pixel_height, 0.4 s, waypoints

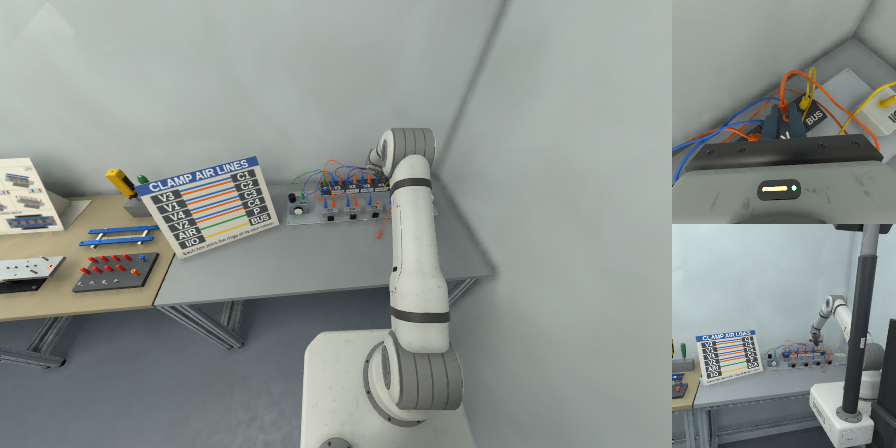R 222 628 861, 32 70 64, 90 0 -45, 12. Base. Camera 755, 0 76 65, 100 0 0

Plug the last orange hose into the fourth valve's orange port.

R383176096500500500488
